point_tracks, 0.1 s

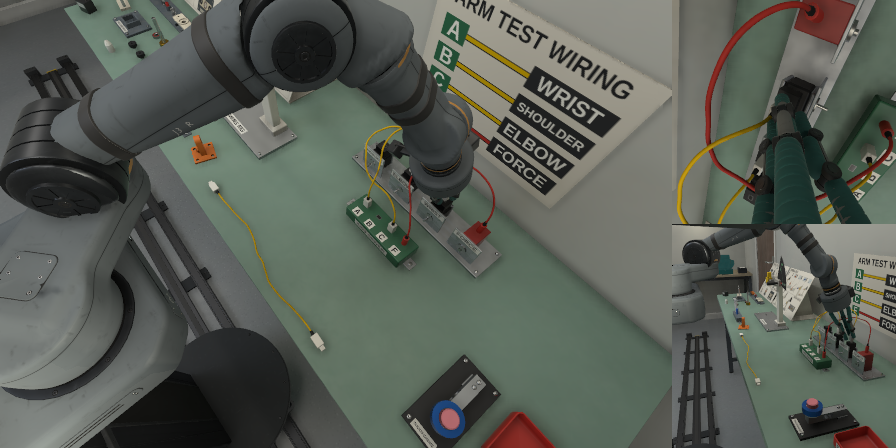R 232 -64 721, 33 21 92, 18 94 -28, 19. Base. Camera 706, 1 -49 -87
0: (441.4, 174.0, 0.611)
1: (441.1, 184.9, 0.727)
2: (446.1, 201.7, 0.716)
base: (0.000, 0.000, 0.000)

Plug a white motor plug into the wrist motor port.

0: (440.5, 175.7, 0.615)
1: (441.6, 190.3, 0.729)
2: (444.1, 198.8, 0.723)
